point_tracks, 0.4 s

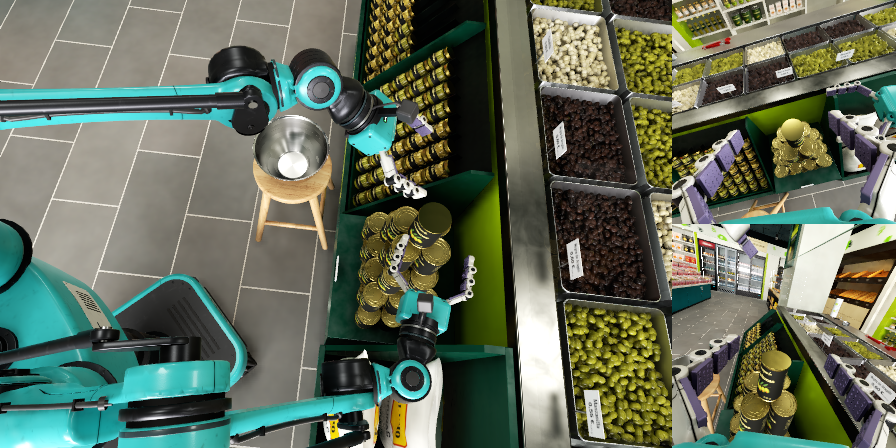R 197 45 777, 31 -84 44, 95 32 -6, 116. L 156 -108 706, 73 36 58, -16 92 -37, 116. Camera 1759, 6 -36 -93
0: (423.6, 303.9, 0.724)
1: (403.0, 235.0, 0.781)
2: (470.5, 257.4, 0.773)
10: (378.6, 127.5, 0.636)
11: (420.4, 196.3, 0.681)
12: (426.9, 129.7, 0.731)

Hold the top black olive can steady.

0: (417.7, 308.1, 0.764)
1: (398.4, 242.3, 0.821)
2: (462.6, 263.6, 0.813)
10: (374.5, 142.4, 0.676)
11: (414.2, 206.5, 0.721)
12: (420.8, 142.7, 0.771)
